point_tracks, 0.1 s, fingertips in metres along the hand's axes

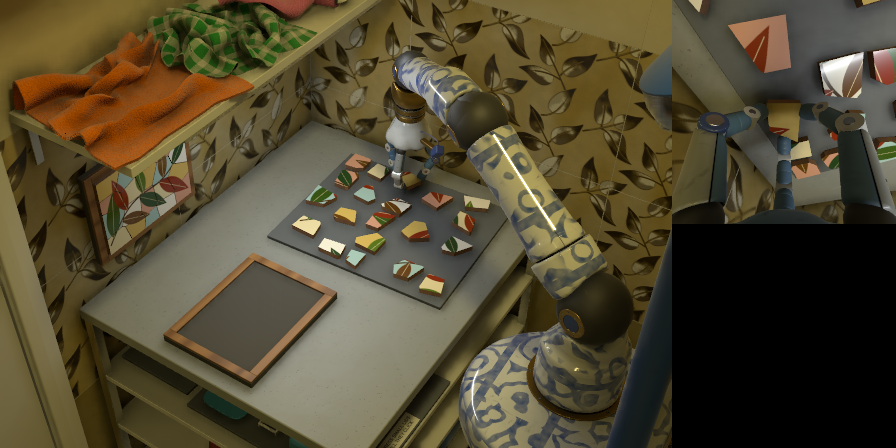R 146 -99 1920, 1 76 65, -100 6 -6, 40, tips 0 -28 146, 24 14 146, -25 14 146. Base. Camera 1206, -1 -76 -65
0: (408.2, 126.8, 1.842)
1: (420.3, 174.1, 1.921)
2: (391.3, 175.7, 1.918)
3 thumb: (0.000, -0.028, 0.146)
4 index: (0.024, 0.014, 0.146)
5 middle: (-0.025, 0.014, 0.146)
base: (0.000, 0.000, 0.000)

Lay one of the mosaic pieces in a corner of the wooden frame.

0: (404.8, 125.3, 1.829)
1: (413.5, 173.8, 1.907)
2: (391.3, 174.6, 1.905)
3 thumb: (0.000, -0.023, 0.144)
4 index: (0.017, 0.009, 0.143)
5 middle: (-0.019, 0.011, 0.144)
